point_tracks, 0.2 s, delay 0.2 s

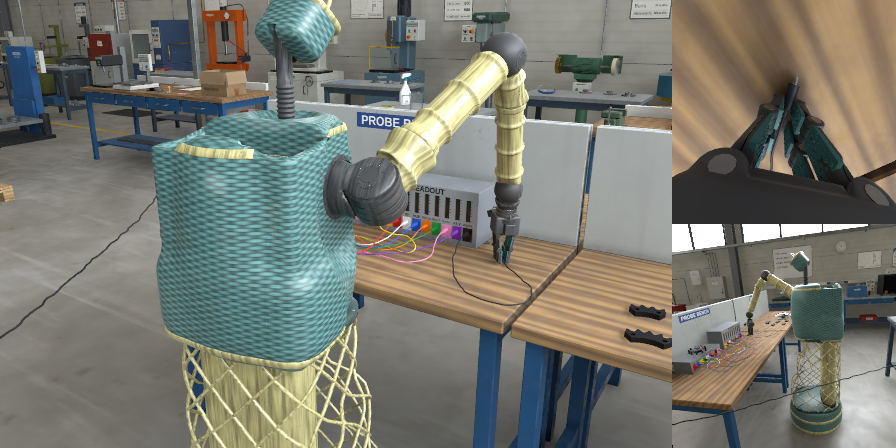R 541 104 2020, 1 92 40, 100 -5 8, 13. Base. Camera 774, -2 -95 -32
0: (504.1, 221.0, 1.973)
1: (495.7, 255.0, 2.019)
2: (505.4, 254.5, 2.021)
base: (0.000, 0.000, 0.000)

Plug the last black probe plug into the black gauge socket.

0: (494.2, 198.6, 1.973)
1: (487.9, 233.0, 2.020)
2: (494.1, 232.8, 2.020)
